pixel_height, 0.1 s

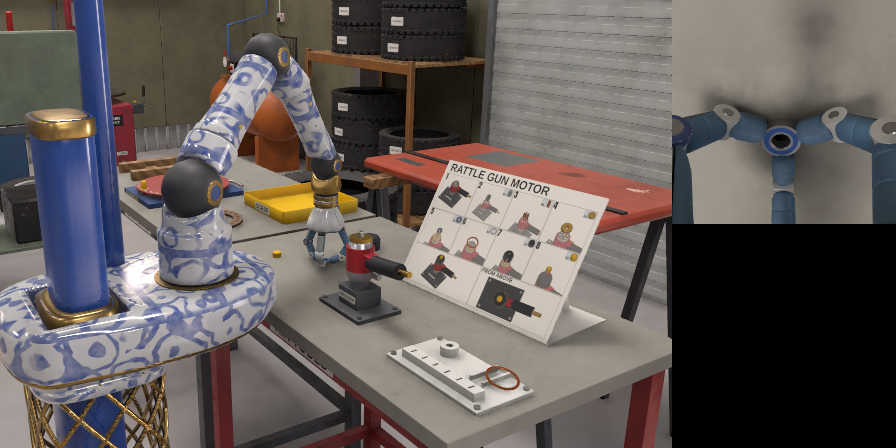R -23 637 1708, -1 100 -1, 73 0 -69, 22, tips 0 -22 132, 16 9 132, -15 8 132. Base. Camera 637, 0 30 95, 100 0 0

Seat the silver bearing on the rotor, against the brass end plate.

R324259011500500500485t500504498i493497496m506496496 B500500500
